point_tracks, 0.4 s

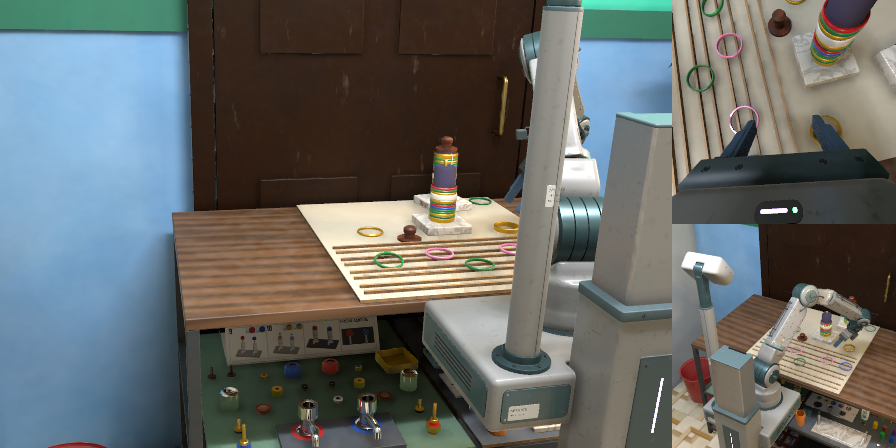R 435 -51 1792, -53 82 23, -7 -32 95, 80. Base. Camera 599, 3 -95 -31
0: (543.6, 160.5, 1.764)
1: (520.7, 208.0, 1.745)
2: (508.2, 196.0, 1.839)
base: (0.000, 0.000, 0.000)

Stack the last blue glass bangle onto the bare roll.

0: (581.5, 177.0, 1.720)
1: (558.7, 225.9, 1.700)
2: (543.7, 212.8, 1.795)
